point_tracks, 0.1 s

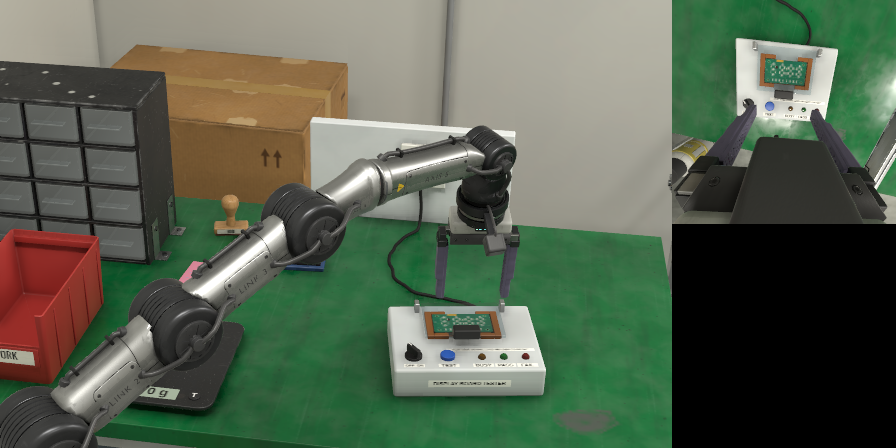R 194 91 1595, 0 76 64, 100 -1 1, 80. Camera 1016, 0 -87 -49
0: (478.6, 222.7, 1.517)
1: (436.3, 287.4, 1.594)
2: (506.3, 286.9, 1.595)

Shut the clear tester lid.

done
